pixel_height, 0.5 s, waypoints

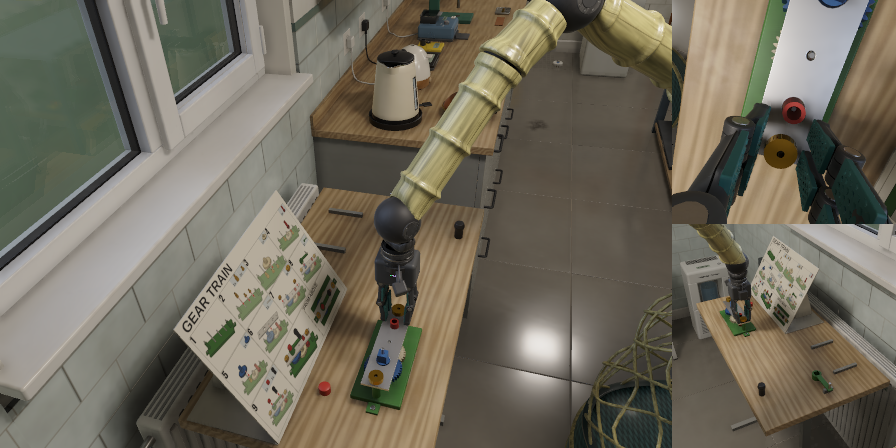R 78 844 825, 1 100 0, -95 1 31, 36. Camera 924, -4 60 80, 100 6 0

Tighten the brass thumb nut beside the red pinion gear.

R398304081500477500500
